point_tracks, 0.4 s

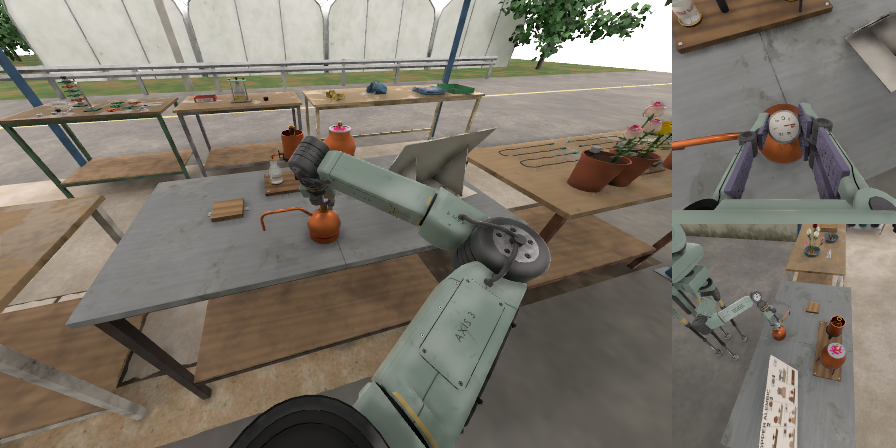R -39 -69 690, 5 25 97, 100 5 -7, 35. Base. Head -15 40. Camera 1324, 0 -77 -64
0: (317.2, 184.4, 0.574)
1: (313.4, 200.1, 0.692)
2: (331.0, 200.9, 0.688)
base: (0.000, 0.000, 0.000)
head: (-0.262, 0.698)

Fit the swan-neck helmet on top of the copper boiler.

0: (317.2, 183.4, 0.572)
1: (319.0, 199.5, 0.689)
2: (325.4, 199.8, 0.687)
